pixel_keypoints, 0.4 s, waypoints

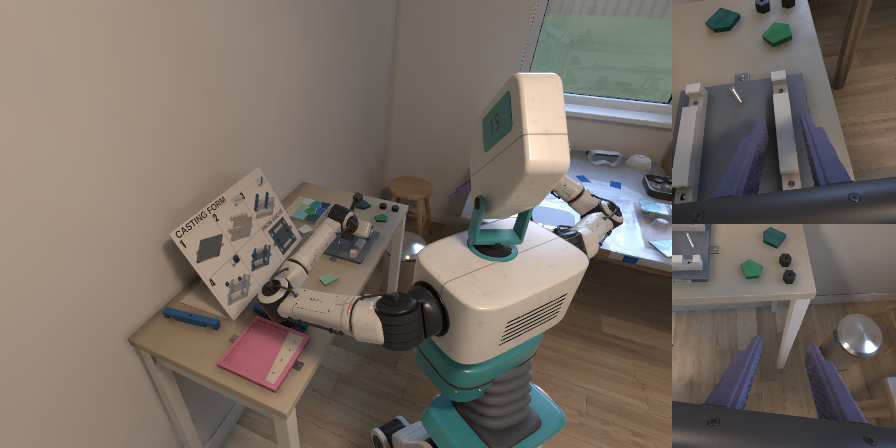R 424 -107 1354, -50 41 76, 62 -45 65, 50. L 87 42 1334, 29 24 92, 91 24 -35, 38. Base. Camera 844, 0 -82 -57

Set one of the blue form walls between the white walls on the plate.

R646428499615459500623448500 L503504444519518453501514449 B500500500
